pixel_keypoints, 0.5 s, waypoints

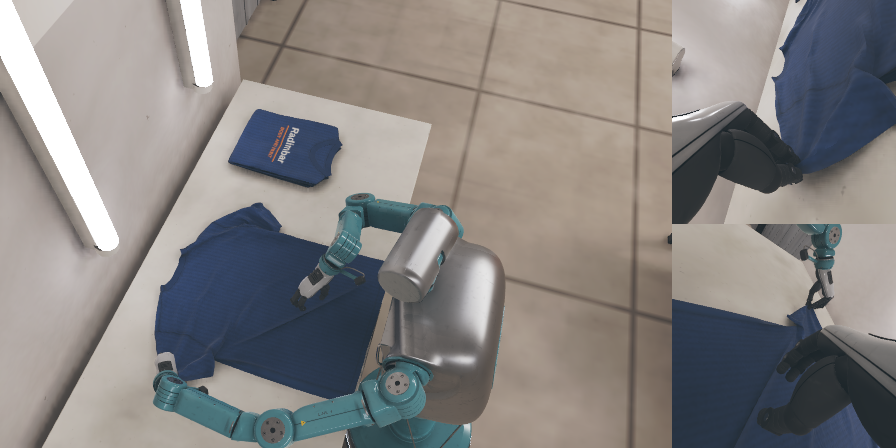R -67 220 1781, -4 56 83, -87 38 -30, 46, tips 15 16 124, 21 77 125, 4 78 125. L -466 417 1728, -24 50 83, 30 85 -43, 0, tips 15 -36 125, 21 -50 126, 5 -49 125. Base. Camera 1726, 4 -56 -83

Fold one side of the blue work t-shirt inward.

R476578491487602493463618491t500500500i500500500m500500500 L332703500332729500331718500t505459478i497527486m500511493 B500500500
